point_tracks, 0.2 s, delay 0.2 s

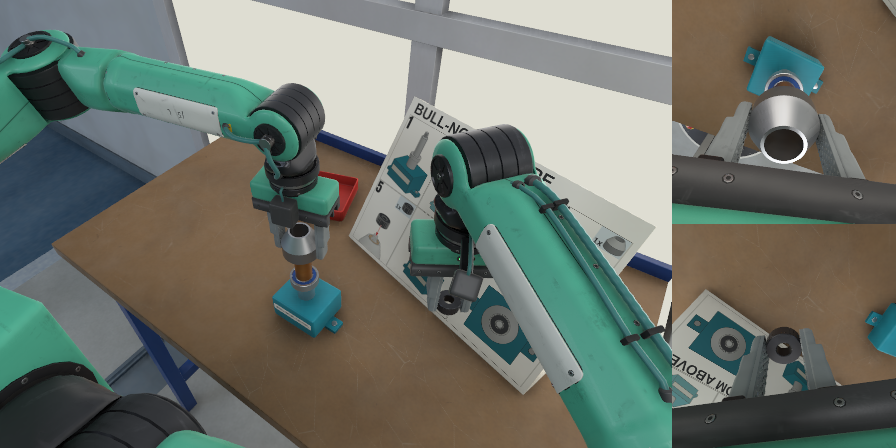R 142 96 563, 3 71 70, -100 -2 7, 29. L -53 29 668, 2 71 70, 93 24 -28, 57. Base. Camera 1480, -2 -71 -70
0: (463.8, 232.5, 0.479)
1: (467.4, 299.7, 0.561)
2: (428.1, 298.5, 0.564)
10: (292.8, 180.1, 0.584)
11: (323.5, 249.4, 0.658)
12: (276.8, 236.2, 0.679)
base: (0.000, 0.000, 0.000)

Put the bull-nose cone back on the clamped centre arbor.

0: (463.6, 232.3, 0.479)
1: (463.3, 299.4, 0.561)
2: (431.9, 298.5, 0.564)
10: (294.1, 191.8, 0.598)
11: (320.9, 257.4, 0.673)
12: (281.0, 245.9, 0.692)
